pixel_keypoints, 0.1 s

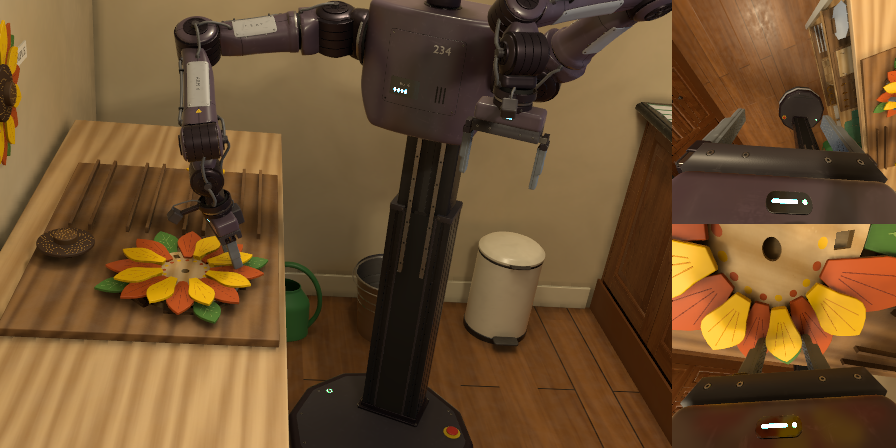R -222 68 1801, 18 79 58, -42 -47 77, 50. L 276 -87 1429, -10 88 46, -92 -25 29, 110. Base. Camera 980, 10 -88 -46

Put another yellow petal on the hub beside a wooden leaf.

R382481501403562497390532504 L674323500623409500698436500 B500500500
